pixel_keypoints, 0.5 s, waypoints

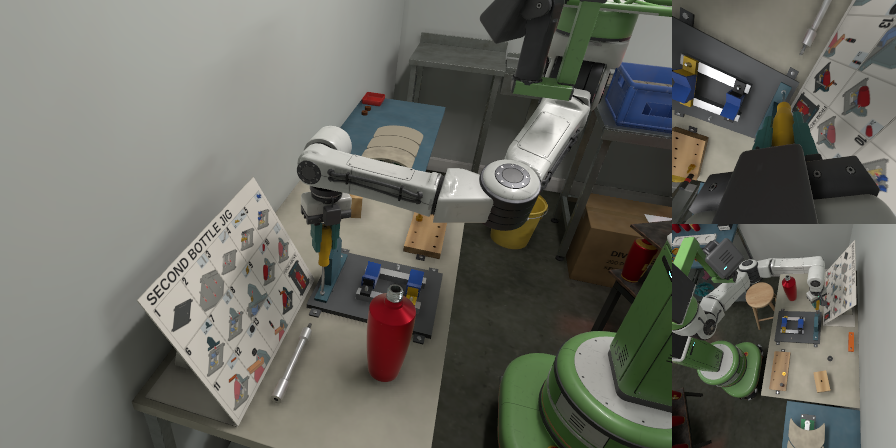R -25 41 1041, -5 82 57, -94 16 -31, 27. Base. Camera 797, 4 -82 -57

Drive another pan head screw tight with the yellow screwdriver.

R491459503492532490485527514 B500500500
